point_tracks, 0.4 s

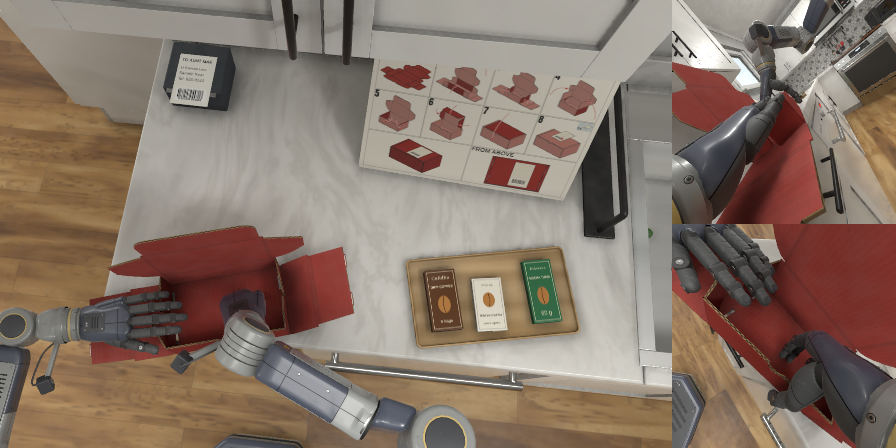R -168 194 1041, 8 50 86, -36 -79 50, 54, tips 15 12 124, 23 80 124, 7 81 124, -10 41 66, -21 39 60. L -334 200 1067, 67 14 73, -74 23 63, 30, tips 55 -104 74, 25 -146 95, 4 -153 102, -18 -145 97, -39 -122 86. Base. Camera 1990, 1 -30 -95
0: (228.1, 303.3, 0.938)
1: (249.7, 346.1, 1.023)
2: (238.6, 310.9, 1.059)
3: (0.015, 0.012, 0.124)
4: (0.023, 0.080, 0.124)
5: (0.007, 0.081, 0.124)
6: (-0.010, 0.041, 0.066)
7: (-0.021, 0.039, 0.060)
10: (96.8, 328.5, 0.979)
11: (151.5, 330.3, 1.083)
12: (166.0, 327.4, 1.051)
13: (0.055, -0.104, 0.074)
14: (0.025, -0.146, 0.095)
15: (0.004, -0.153, 0.102)
16: (-0.018, -0.145, 0.097)
17: (-0.039, -0.122, 0.086)
base: (0.000, 0.000, 0.000)

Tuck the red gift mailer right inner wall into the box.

0: (229.1, 305.4, 0.942)
1: (252.6, 353.8, 1.020)
2: (238.6, 309.4, 1.068)
3: (0.015, 0.005, 0.124)
4: (0.024, 0.095, 0.125)
5: (0.005, 0.094, 0.125)
10: (102.4, 328.0, 0.984)
11: (155.4, 331.5, 1.088)
12: (170.1, 328.4, 1.058)
14: (0.030, -0.144, 0.094)
16: (-0.018, -0.145, 0.098)
17: (-0.040, -0.120, 0.088)
